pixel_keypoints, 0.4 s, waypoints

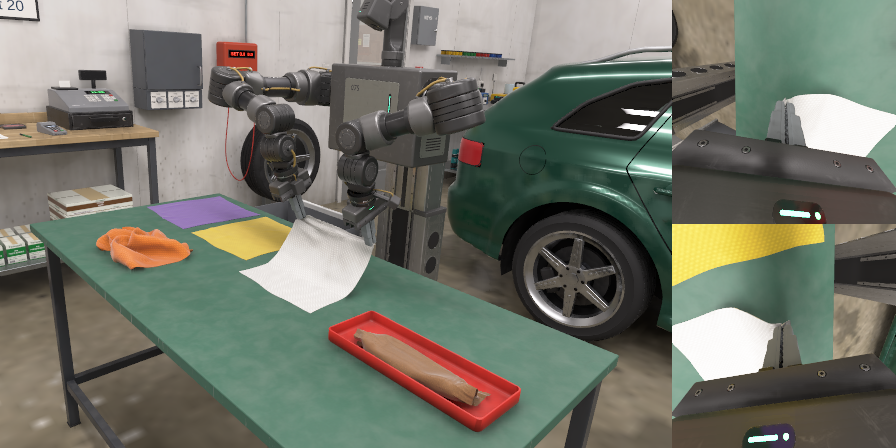R -103 -30 1509, 25 84 49, 69 -51 51, 2. L 86 40 1327, 17 80 57, -69 51 -51, 2. Base. Camera 1389, 5 -95 -31

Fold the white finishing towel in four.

R452426502464482504467478501 L528461503533521504537517501 B500500500
